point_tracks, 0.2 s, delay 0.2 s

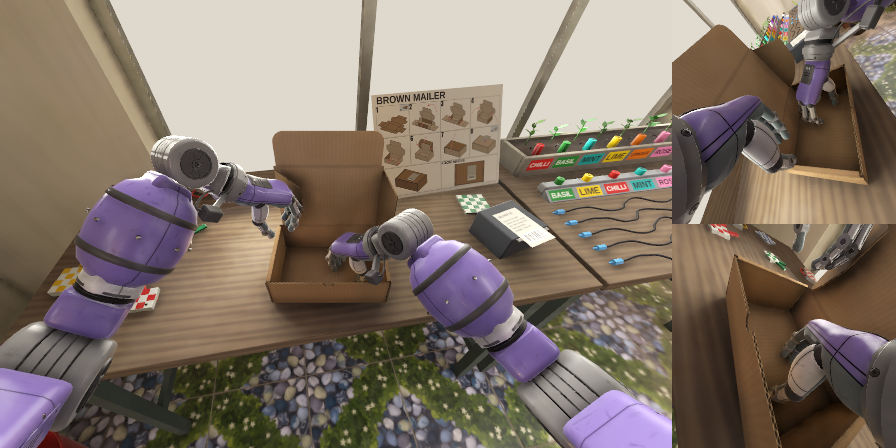R 25 114 614, 0 71 71, -76 -46 46, 51, tips 15 14 125, 21 78 125, 3 80 125, -13 80 122. L -114 10 547, 0 66 75, -86 39 -34, 27, tips 15 -26 124, 21 -68 125, 4 -68 125, -13 -67 122. Base. Head -1 45. Camera 531, 0 -71 -70
0: (347.2, 237.9, 0.529)
1: (357.9, 280.9, 0.598)
2: (334.0, 264.4, 0.630)
3: (0.015, 0.014, 0.125)
4: (0.021, 0.078, 0.125)
5: (0.003, 0.080, 0.125)
6: (-0.013, 0.080, 0.122)
10: (268.4, 182.6, 0.457)
11: (268.9, 232.2, 0.539)
12: (290.0, 223.2, 0.555)
13: (0.015, -0.026, 0.124)
14: (0.021, -0.068, 0.125)
15: (0.004, -0.068, 0.125)
16: (-0.013, -0.067, 0.122)
base: (0.000, 0.000, 0.000)
head: (-0.010, 0.783)

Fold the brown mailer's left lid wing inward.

0: (347.9, 241.1, 0.535)
1: (355.5, 281.5, 0.607)
2: (336.9, 268.5, 0.632)
3: (0.014, 0.020, 0.124)
4: (0.021, 0.079, 0.126)
5: (0.004, 0.079, 0.125)
10: (270.0, 181.5, 0.459)
11: (270.0, 231.8, 0.540)
12: (291.0, 222.4, 0.557)
16: (-0.013, -0.069, 0.122)
